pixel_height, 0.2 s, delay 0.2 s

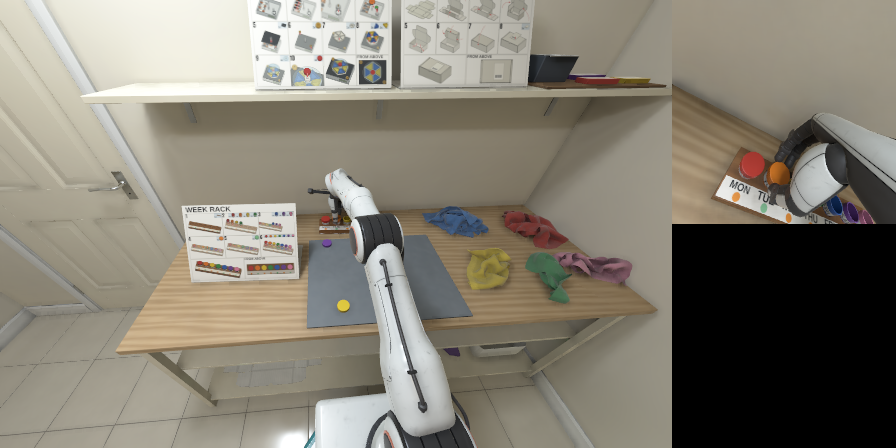R 2 665 888, 0 100 0, 10 0 100, 37, tips 22 35 177, 34 93 178, 9 94 178, -14 60 79, -31 59 72. Base. Camera 736, 0 63 78, 100 0 0

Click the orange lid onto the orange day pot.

R335216064500500500485t501508499i500497499m500496499r500500500l501500500
